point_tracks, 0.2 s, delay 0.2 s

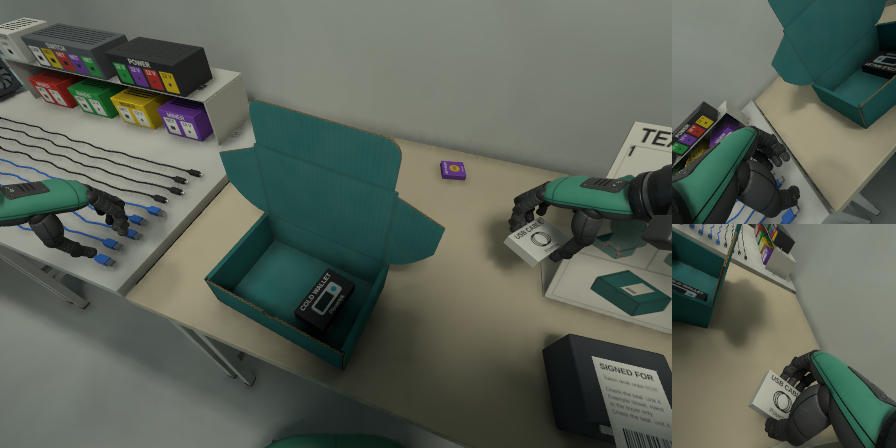R 310 21 464, -2 62 78, -54 -66 52, 50, tips 15 12 124, 21 77 125, 4 77 125, -13 77 122, -27 73 109. L -364 23 470, 4 59 81, -57 68 -47, 35, tips 15 -22 124, 21 -72 125, 4 -72 125, -13 -73 121, -28 -74 109. Base. Head 0 42. Camera 1278, 0 -64 -77
0: (587.8, 179.6, 0.370)
1: (556.3, 252.9, 0.445)
2: (516.0, 221.8, 0.482)
3: (0.015, 0.012, 0.124)
4: (0.021, 0.077, 0.125)
5: (0.004, 0.077, 0.125)
6: (-0.013, 0.077, 0.122)
7: (-0.027, 0.073, 0.109)
10: (38.8, 184.9, 0.373)
11: (86.1, 250.5, 0.457)
12: (118.8, 225.8, 0.483)
13: (0.015, -0.022, 0.124)
14: (0.021, -0.072, 0.125)
15: (0.004, -0.072, 0.125)
16: (-0.013, -0.073, 0.121)
17: (-0.028, -0.074, 0.109)
base: (0.000, 0.000, 0.000)
head: (0.000, 0.734)

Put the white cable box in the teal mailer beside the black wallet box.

0: (626.7, 198.1, 0.316)
1: (581.4, 271.1, 0.397)
2: (537.8, 249.0, 0.419)
3: (0.015, 0.025, 0.123)
4: (0.021, 0.070, 0.124)
5: (0.004, 0.073, 0.124)
6: (-0.013, 0.076, 0.122)
10: (38.6, 184.9, 0.373)
11: (86.1, 250.4, 0.457)
12: (118.6, 225.8, 0.482)
14: (0.021, -0.071, 0.125)
head: (0.002, 0.734)
